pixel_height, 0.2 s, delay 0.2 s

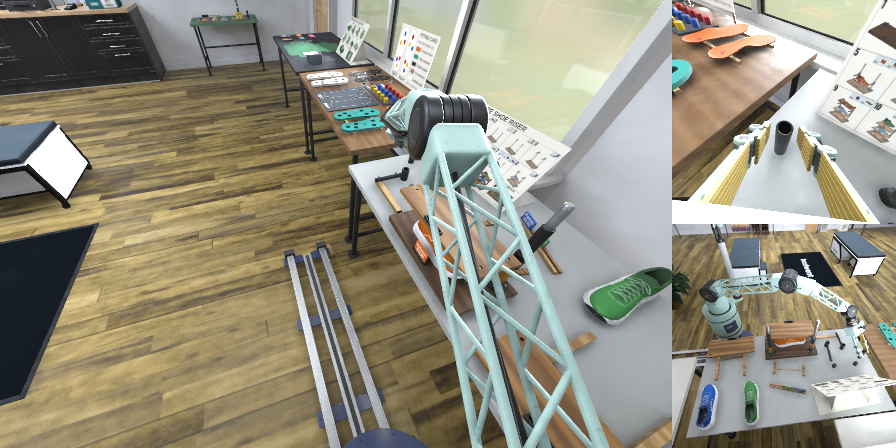R 380 651 1080, 48 71 52, 74 0 -67, 54. Base. Head 37 48. Camera 731, 0 74 67, 100 0 0

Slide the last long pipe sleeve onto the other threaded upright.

R413148080500500500460 B500500500 E500500
